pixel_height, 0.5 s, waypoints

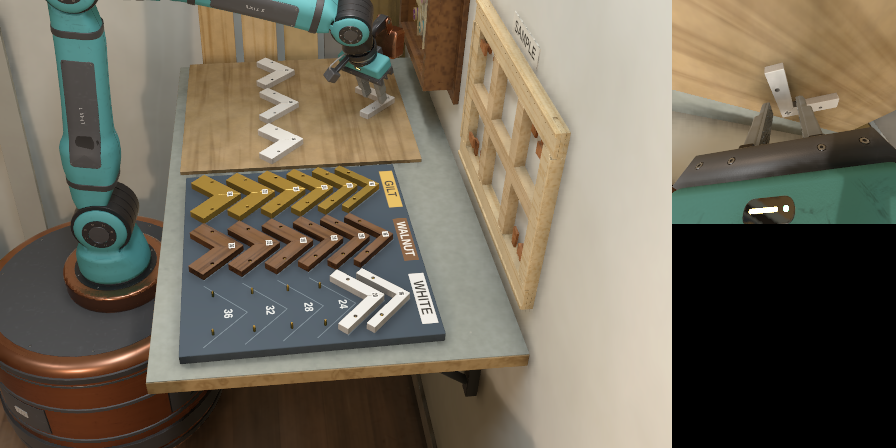R 88 893 1585, 24 92 29, -76 0 65, 34. Camera 946, 0 62 78, 100 0 0

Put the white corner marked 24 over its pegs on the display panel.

R373104027
